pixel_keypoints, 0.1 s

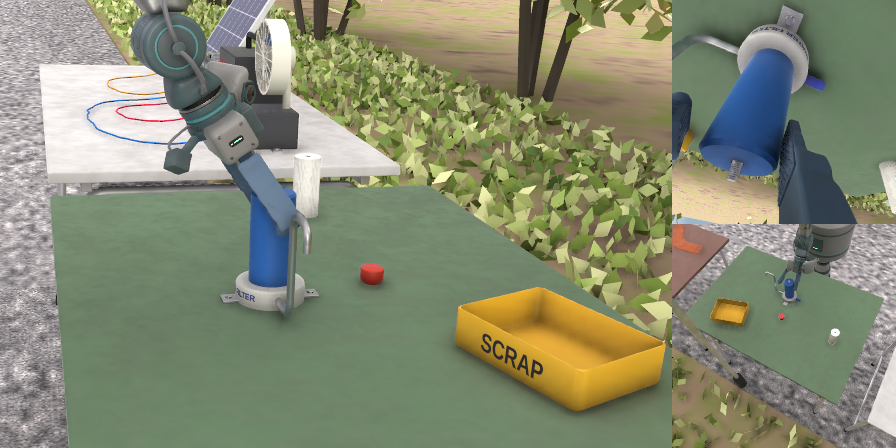R -85 -19 1178, 44 77 47, -40 -30 87, 80. Camera 1250, 6 -95 -30

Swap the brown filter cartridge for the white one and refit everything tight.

R389366500449496499423463499
